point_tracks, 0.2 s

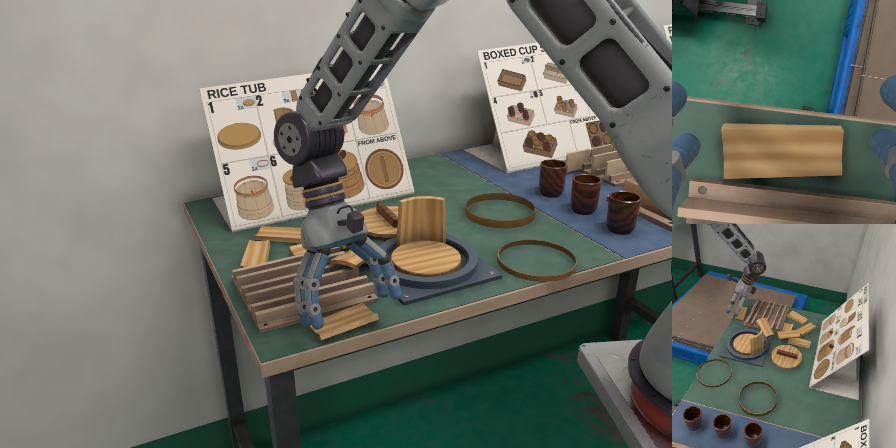R 22 117 917, 24 97 9, -86 26 -44, 114, tips 18 -65 147, 18 65 146, -18 65 146, -18 -65 146. Camera 562, -5 -90 -44
0: (330.3, 223.5, 0.906)
1: (387.9, 288.8, 0.946)
2: (309.9, 317.4, 0.887)
3: (0.018, -0.065, 0.147)
4: (0.018, 0.065, 0.146)
5: (-0.018, 0.065, 0.146)
6: (-0.018, -0.065, 0.146)

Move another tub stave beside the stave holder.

0: (330.9, 226.3, 0.909)
1: (388.0, 291.4, 0.949)
2: (310.5, 319.9, 0.890)
3: (0.018, -0.065, 0.146)
